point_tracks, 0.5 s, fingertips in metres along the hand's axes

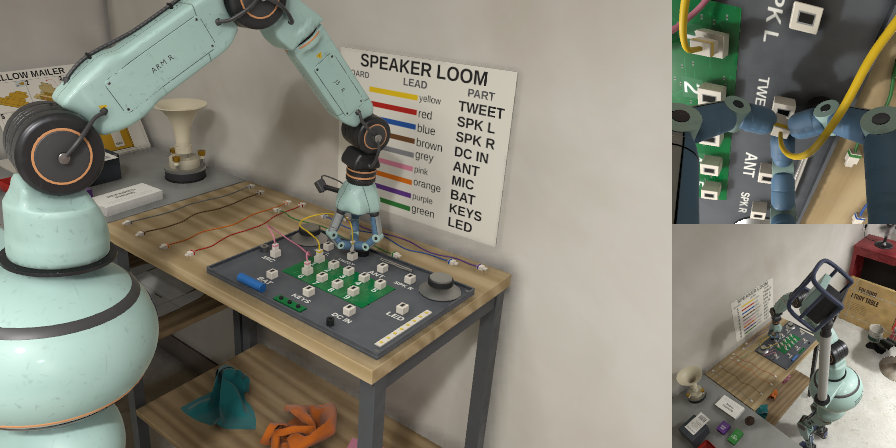R 36 49 1341, -8 90 42, 86 -15 48, 8, tips 0 -15 132, 9 7 131, -9 4 131. Base. Camera 603, 2 -92 -39
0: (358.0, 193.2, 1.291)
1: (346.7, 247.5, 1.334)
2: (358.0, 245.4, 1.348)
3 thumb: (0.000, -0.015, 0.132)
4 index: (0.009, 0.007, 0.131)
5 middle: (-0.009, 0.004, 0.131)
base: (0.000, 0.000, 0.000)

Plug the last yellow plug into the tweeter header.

0: (361.1, 196.7, 1.292)
1: (348.9, 249.9, 1.339)
2: (356.2, 248.0, 1.351)
3 thumb: (0.000, -0.006, 0.126)
4 index: (0.000, -0.006, 0.120)
5 middle: (-0.002, 0.003, 0.127)
